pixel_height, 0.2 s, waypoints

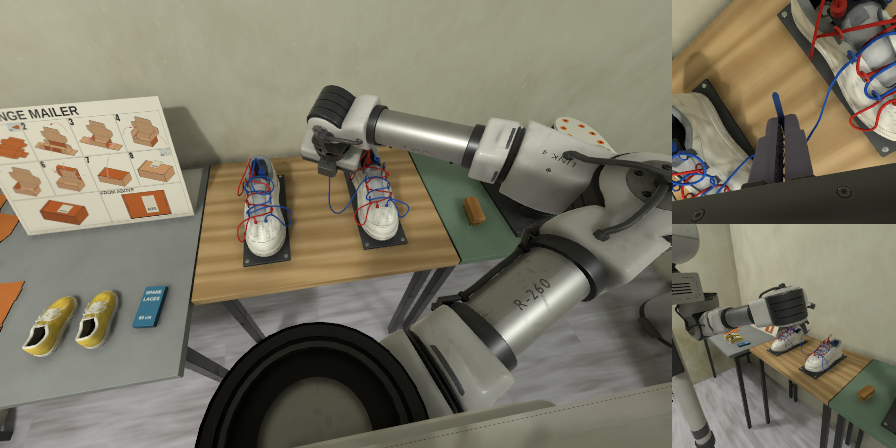R -11 447 484, -3 90 44, 96 15 -24, 4. Base. Head -9 54. Camera 618, 0 80 59, 100 0 0

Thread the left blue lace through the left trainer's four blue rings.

R343171146491544521496 B500500500
